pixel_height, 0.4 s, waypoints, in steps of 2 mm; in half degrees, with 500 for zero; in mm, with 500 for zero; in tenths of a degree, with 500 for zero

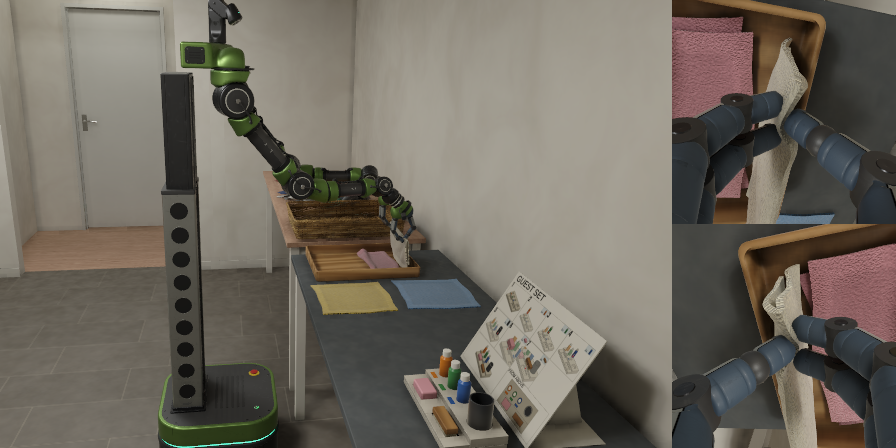R 293 681 2193, 17 99 4, -98 17 -8, 0, tips 0 -2 141, 12 13 145, -12 13 145. L 258 678 2389, 17 98 4, 95 -17 26, 0, tips 0 9 146, 12 -8 146, -12 -8 147. Base. Camera 1632, 1 28 96, 100 -3 0

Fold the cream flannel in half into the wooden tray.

R397238474499500501500t500512494i500488495m500488496 L384223476499500501500t500478488i500516493m500517492 B500500500
